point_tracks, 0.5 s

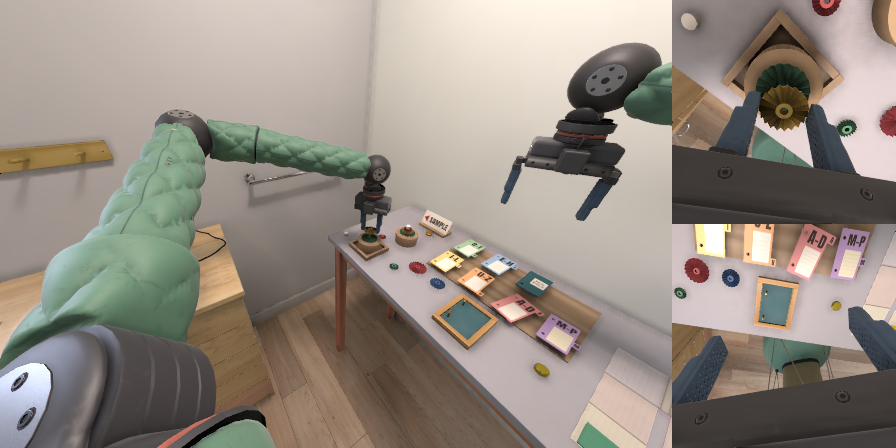R 410 -39 446, 1 84 54, 82 30 -48, 110. L 121 13 784, 1 84 54, 89 24 -39, 43. Camera 523, 0 -84 -54
0: (575.2, 140.9, 0.382)
1: (502.3, 195.6, 0.478)
2: (585.2, 212.7, 0.415)
10: (372.4, 195.6, 0.720)
11: (378.3, 229.0, 0.772)
12: (361.2, 224.6, 0.796)

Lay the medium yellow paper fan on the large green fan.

0: (575.3, 140.9, 0.382)
1: (502.2, 195.6, 0.478)
2: (585.2, 212.7, 0.415)
10: (372.2, 197.3, 0.723)
11: (377.6, 230.3, 0.776)
12: (361.6, 226.1, 0.799)
